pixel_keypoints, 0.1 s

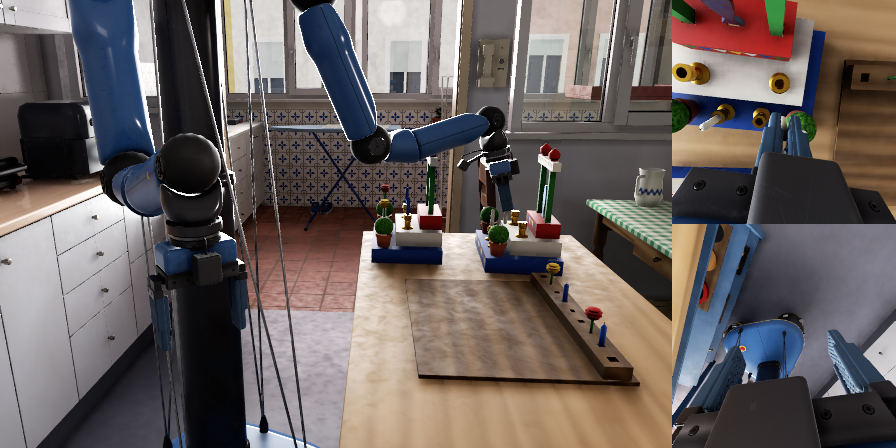R -180 140 719, 0 96 27, -83 16 -54, 94. L 443 -48 1379, 26 94 20, -22 26 -94, 9. Base. Camera 495, 0 -96 -27

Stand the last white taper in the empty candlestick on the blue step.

R360527500 L652411523661477527660474521 B500500500
